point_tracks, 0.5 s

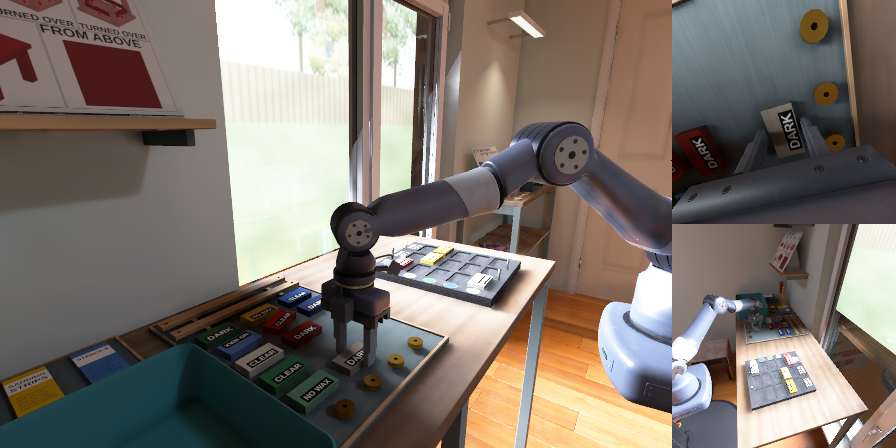R 32 220 627, 2 97 25, 78 15 -61, 48. Base. Camera 395, -1 -97 -24
0: (353.6, 286.4, 0.596)
1: (338.4, 343.7, 0.647)
2: (370.2, 358.0, 0.606)
base: (0.000, 0.000, 0.000)

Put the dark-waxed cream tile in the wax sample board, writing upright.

0: (353.7, 285.3, 0.595)
1: (342.5, 344.5, 0.641)
2: (365.9, 354.9, 0.610)
